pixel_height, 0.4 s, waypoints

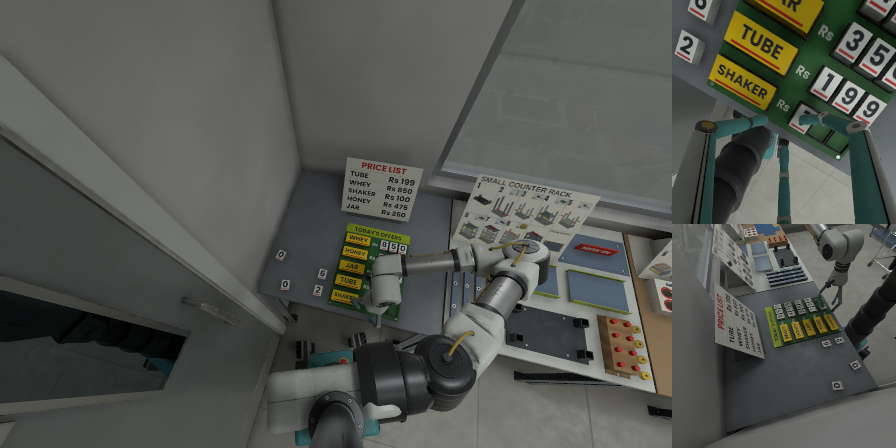R 112 1114 215, -9 100 2, 97 9 -24, 55, tips 0 -35 200, 29 16 198, -29 17 200. Base. Camera 1155, 0 89 46, 100 0 0

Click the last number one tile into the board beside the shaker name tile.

R367310017500500500502t500500500i501501502m500500500 B500500500
